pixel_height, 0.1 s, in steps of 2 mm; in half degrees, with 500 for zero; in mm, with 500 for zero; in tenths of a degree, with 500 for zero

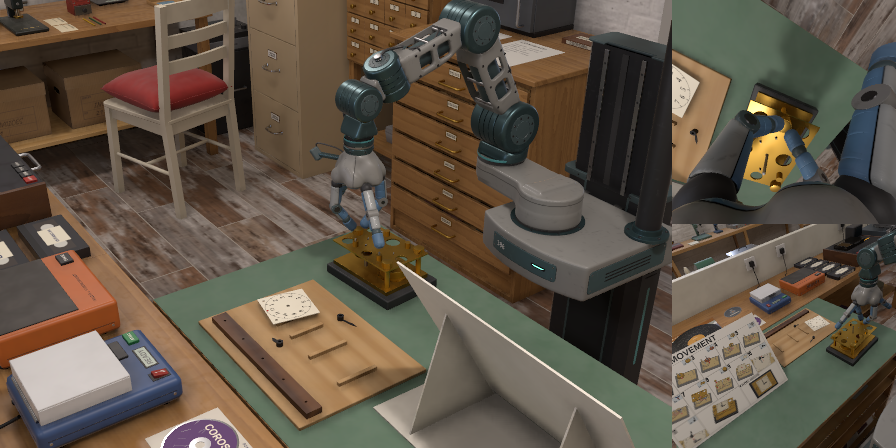R 38 799 1511, 0 100 -1, 95 0 30, 7, tips 0 -13 158, 124 0 139, 0 14 157, -124 0 138. Base. Camera 1725, 0 47 88, 100 1 0

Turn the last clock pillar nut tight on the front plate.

R357221462501507500493t500505500i500500500m500496500r500500500
